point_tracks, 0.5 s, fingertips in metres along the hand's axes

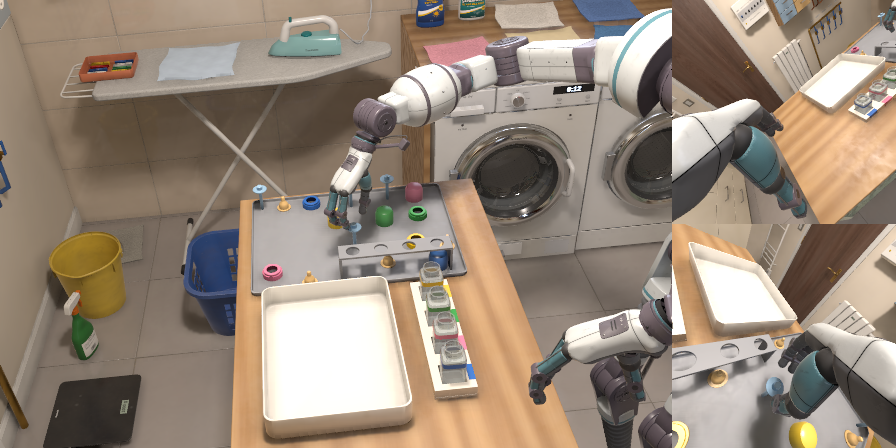R 42 -24 1947, 7 80 60, -72 46 -52, 50, tips 21 23 153, 34 93 155, 9 94 155. L 380 249 1155, 6 80 60, 99 3 -14, 119, tips 21 14 152, 30 -130 154, 6 -130 154. Base. Camera 1268, -6 -80 -60
0: (348.8, 174.3, 1.874)
1: (361.4, 207.5, 1.965)
2: (341.7, 220.0, 1.928)
3 thumb: (0.021, 0.023, 0.153)
4 index: (0.034, 0.093, 0.155)
5 middle: (0.009, 0.094, 0.155)
10: (599.0, 331.1, 1.083)
11: (635.5, 390.9, 1.145)
12: (539.9, 385.4, 1.164)
13 thumb: (0.021, 0.014, 0.152)
14 index: (0.030, -0.130, 0.154)
15 middle: (0.006, -0.130, 0.154)
base: (0.000, 0.000, 0.000)

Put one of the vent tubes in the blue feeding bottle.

0: (349.6, 180.6, 1.885)
1: (362.0, 213.3, 1.976)
2: (342.4, 225.8, 1.939)
3 thumb: (0.021, 0.022, 0.153)
4 index: (0.033, 0.093, 0.155)
5 middle: (0.009, 0.093, 0.154)
10: (599.4, 331.0, 1.083)
11: (635.9, 390.8, 1.145)
12: (540.3, 385.3, 1.164)
